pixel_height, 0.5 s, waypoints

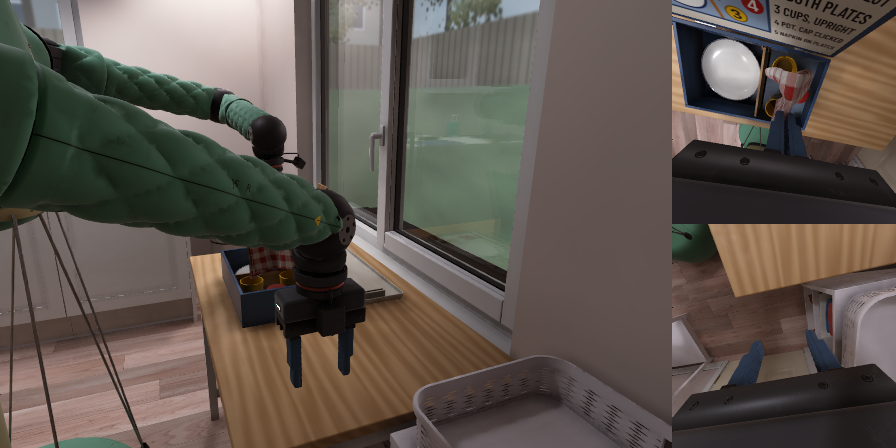R -20 359 516, 0 100 0, 91 1 40, 60. L -160 291 1047, 1 100 0, 38 0 -92, 3. Base. Camera 531, 0 28 96, 100 0 0

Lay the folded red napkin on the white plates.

R320370172500500500500 L268216238500500500497 B500500500
